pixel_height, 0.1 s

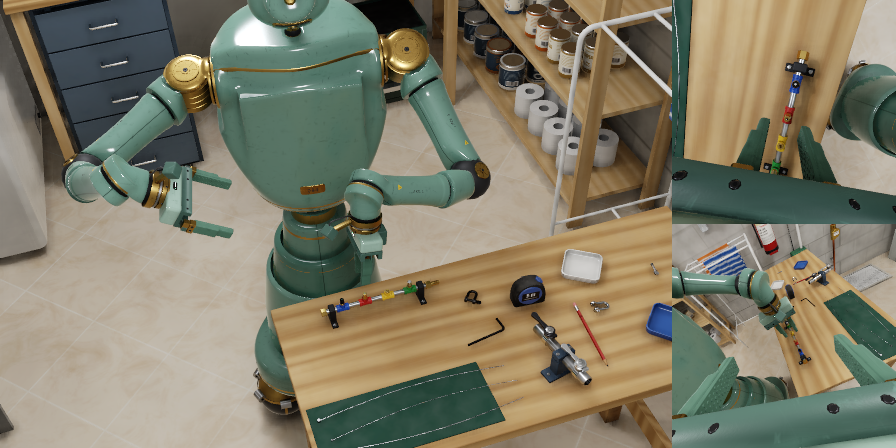R -286 1067 1166, 84 52 15, 9 13 -99, 110. L -38 1334 1226, -9 98 -18, -27 15 95, 34. Base. Camera 1456, -5 69 72, 100 7 0

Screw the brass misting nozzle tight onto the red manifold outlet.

R224206389 L362268134491486507500
